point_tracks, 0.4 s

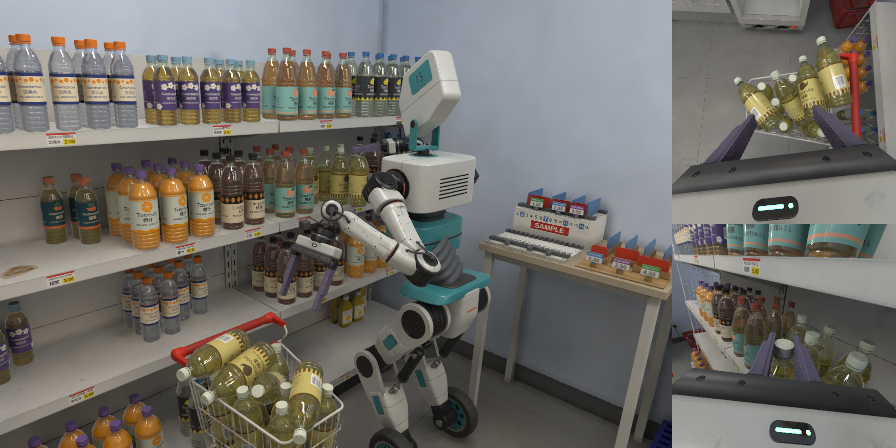R 81 -314 2044, -99 10 5, 2 -28 96, 30. L -100 206 1329, -34 94 -5, -81 -26 52, 106. Base. Camera 1423, 3 -96 -28
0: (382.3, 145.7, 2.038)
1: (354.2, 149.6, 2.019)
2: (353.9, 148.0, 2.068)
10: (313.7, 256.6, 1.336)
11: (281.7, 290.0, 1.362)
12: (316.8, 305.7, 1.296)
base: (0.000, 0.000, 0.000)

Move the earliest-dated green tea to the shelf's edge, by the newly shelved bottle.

0: (364.7, 145.8, 1.991)
1: (335.7, 149.1, 1.996)
2: (336.2, 148.4, 2.016)
10: (313.9, 256.6, 1.335)
11: (281.7, 289.9, 1.362)
12: (316.9, 305.7, 1.296)
